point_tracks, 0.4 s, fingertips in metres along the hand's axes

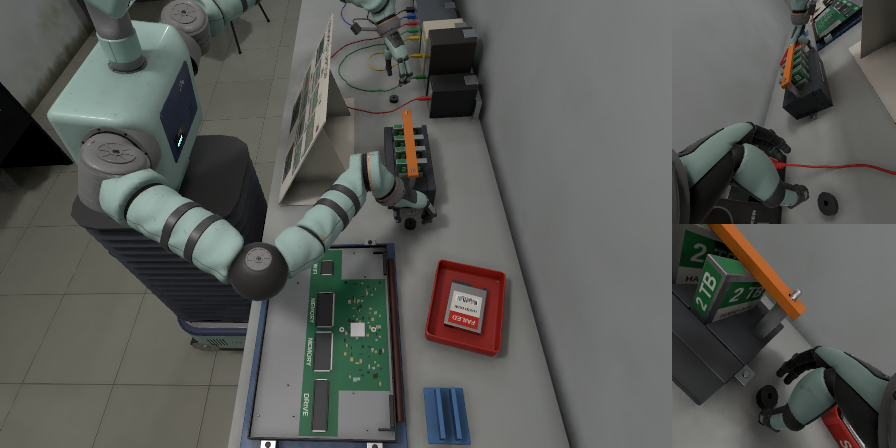R 174 -13 893, 10 57 81, 100 -4 -9, 44, tips 13 11 105, 21 67 106, 5 68 105. L 169 -412 1090, 9 58 81, -55 -65 52, 44, tips 12 -11 104, 20 -68 105, 5 -68 105. Base. Camera 743, -9 -58 -81
0: (414.2, 183.3, 0.795)
1: (396.5, 218.1, 0.896)
2: (424.8, 217.0, 0.890)
3 thumb: (0.013, 0.011, 0.105)
4 index: (0.021, 0.067, 0.106)
5 middle: (0.005, 0.068, 0.105)
10: (396.8, 34.5, 0.992)
11: (388.1, 71.0, 1.106)
12: (402.5, 81.2, 1.073)
13 thumb: (0.012, -0.011, 0.104)
14 index: (0.020, -0.068, 0.105)
15 middle: (0.005, -0.068, 0.105)
base: (0.000, 0.000, 0.000)

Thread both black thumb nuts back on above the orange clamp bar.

0: (414.2, 183.4, 0.795)
1: (396.5, 218.0, 0.896)
2: (424.8, 217.0, 0.890)
10: (395.0, 51.2, 1.056)
11: (387.6, 83.7, 1.170)
12: (399.7, 94.5, 1.136)
15 middle: (0.005, -0.067, 0.105)
